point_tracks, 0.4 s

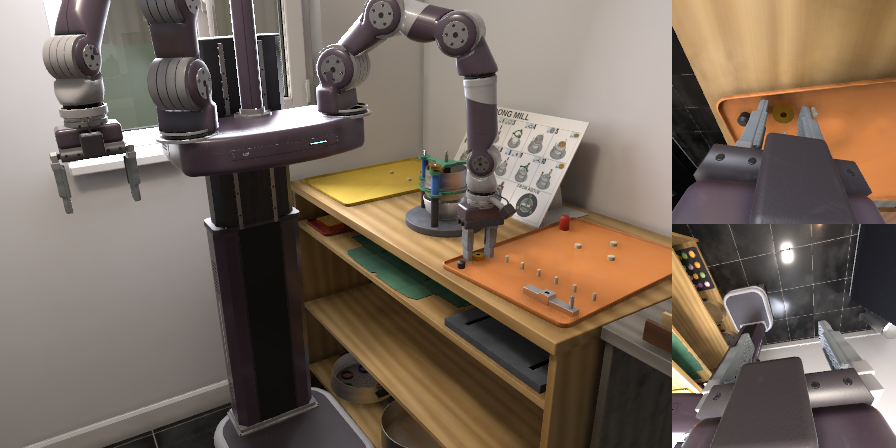R -386 -42 916, 5 93 36, -88 21 -42, 94. L 334 67 1303, 4 93 37, 97 -13 22, 44. Base. Camera 572, -5 -93 -36
0: (86.3, 125.1, 0.873)
1: (137.2, 190.9, 0.940)
2: (64.1, 204.1, 0.892)
10: (480.2, 203.5, 1.259)
11: (489.6, 249.8, 1.310)
12: (464.7, 253.5, 1.296)
base: (0.000, 0.000, 0.000)

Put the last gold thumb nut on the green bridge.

0: (86.1, 125.1, 0.873)
1: (137.1, 190.9, 0.940)
2: (64.0, 204.2, 0.892)
10: (479.9, 205.0, 1.261)
11: (489.4, 251.2, 1.311)
12: (464.5, 254.9, 1.298)
